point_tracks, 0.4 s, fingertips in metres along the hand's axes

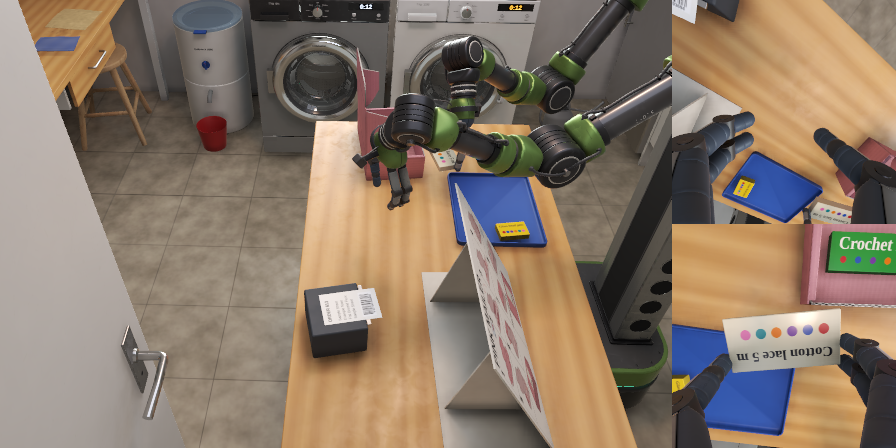R 285 -185 1517, -11 73 68, -20 -68 70, 105, tips 0 -61 145, 12 62 147, -12 61 147. L 107 -69 1286, 1 72 69, -47 -61 64, 60, tips 0 39 145, 12 -37 146, -12 -38 146. Base. Camera 1025, 0 -72 -69
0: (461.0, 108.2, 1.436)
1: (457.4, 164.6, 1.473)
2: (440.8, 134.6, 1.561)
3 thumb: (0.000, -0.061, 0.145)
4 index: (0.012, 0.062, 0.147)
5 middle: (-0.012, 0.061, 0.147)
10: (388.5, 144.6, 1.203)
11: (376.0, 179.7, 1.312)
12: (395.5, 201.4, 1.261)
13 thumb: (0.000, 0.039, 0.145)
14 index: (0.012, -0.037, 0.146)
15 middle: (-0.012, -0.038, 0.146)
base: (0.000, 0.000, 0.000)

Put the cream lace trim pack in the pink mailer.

0: (418.5, 88.6, 1.500)
1: (413.4, 141.3, 1.542)
2: (404.9, 117.1, 1.621)
3 thumb: (0.000, -0.054, 0.147)
4 index: (0.012, 0.057, 0.148)
5 middle: (-0.012, 0.055, 0.148)
10: (388.6, 144.7, 1.203)
11: (376.0, 179.7, 1.312)
12: (395.5, 201.5, 1.261)
13 thumb: (0.000, 0.039, 0.146)
14 index: (0.012, -0.038, 0.146)
